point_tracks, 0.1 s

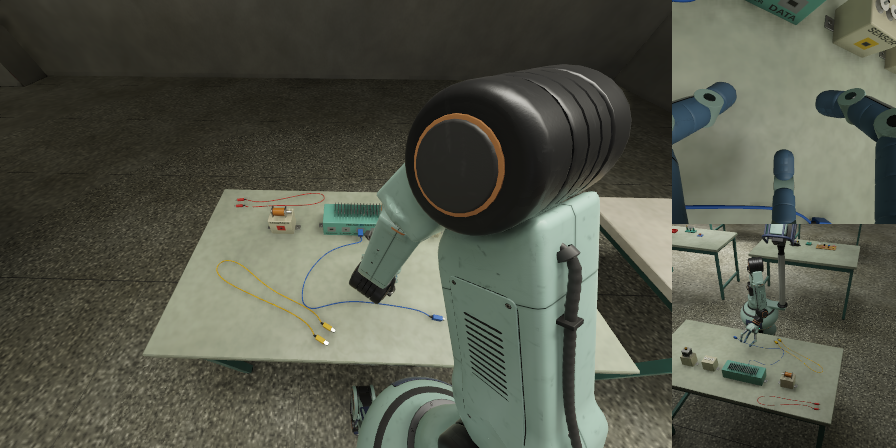R 163 108 702, 35 -3 94, 93 13 -35, 63, tips 0 -47 147, 30 18 147, -32 19 147. Base. Camera 736, 0 -63 -78
0: (381.0, 265.6, 0.589)
1: (374.0, 255.3, 0.716)
2: (400.9, 260.1, 0.687)
3: (0.000, -0.047, 0.147)
4: (0.030, 0.018, 0.147)
5: (-0.032, 0.019, 0.147)
base: (0.000, 0.000, 0.000)

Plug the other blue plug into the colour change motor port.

0: (383.1, 270.3, 0.587)
1: (382.9, 260.9, 0.708)
2: (402.7, 266.1, 0.681)
3: (0.000, -0.035, 0.147)
4: (0.020, 0.012, 0.147)
5: (-0.021, 0.013, 0.147)
